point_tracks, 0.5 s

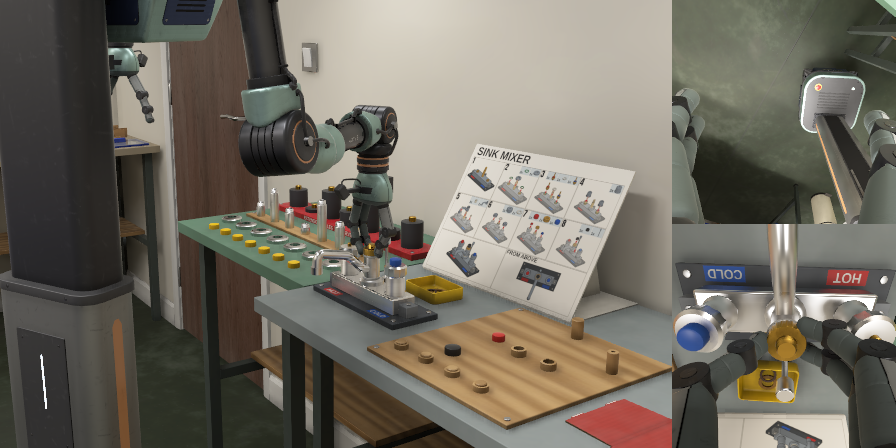R 68 45 1583, 0 97 24, -61 -19 77, 20, tips 0 -19 145, 12 18 146, -12 19 146. L -474 -245 1865, 0 97 24, 87 12 -48, 126, tips 0 75 145, 12 -74 147, -12 -74 147. Base. Camera 531, 0 -97 -24
0: (371.7, 184.5, 1.555)
1: (377.9, 248.8, 1.568)
2: (364.3, 244.3, 1.599)
3: (0.000, -0.019, 0.145)
4: (0.012, 0.018, 0.146)
5: (-0.012, 0.019, 0.146)
10: (119.7, 59.0, 1.837)
11: (147.8, 115.3, 1.830)
12: (99.3, 111.8, 1.901)
13: (0.000, 0.075, 0.145)
14: (0.012, -0.074, 0.147)
15: (-0.012, -0.074, 0.147)
base: (0.000, 0.000, 0.000)

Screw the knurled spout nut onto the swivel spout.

0: (371.3, 184.3, 1.555)
1: (374.2, 248.0, 1.572)
2: (368.1, 244.8, 1.595)
3: (0.000, 0.019, 0.120)
4: (0.012, -0.012, 0.131)
5: (-0.012, -0.014, 0.130)
10: (119.7, 59.0, 1.837)
11: (147.9, 115.3, 1.830)
12: (99.3, 111.8, 1.901)
